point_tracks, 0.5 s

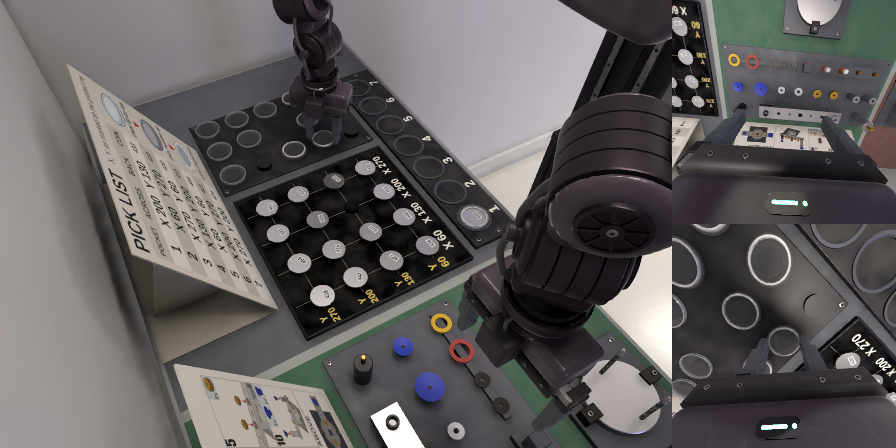R -26 -182 1047, 2 62 79, 96 21 -20, 45. L 171 145 525, 2 62 79, 47 69 -55, 110. Base. Camera 742, -2 -62 -79
0: (319.3, 84.6, 0.953)
1: (307.0, 130.7, 1.053)
2: (337.5, 136.4, 1.041)
10: (536.9, 308.0, 0.431)
11: (547.7, 422.9, 0.489)
12: (464.1, 315.1, 0.561)
base: (0.000, 0.000, 0.000)

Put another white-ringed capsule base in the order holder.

0: (324.1, 79.0, 0.936)
1: (312.5, 126.5, 1.037)
2: (340.7, 131.9, 1.025)
10: (536.8, 307.5, 0.431)
11: (547.6, 422.5, 0.489)
12: (464.0, 314.8, 0.561)
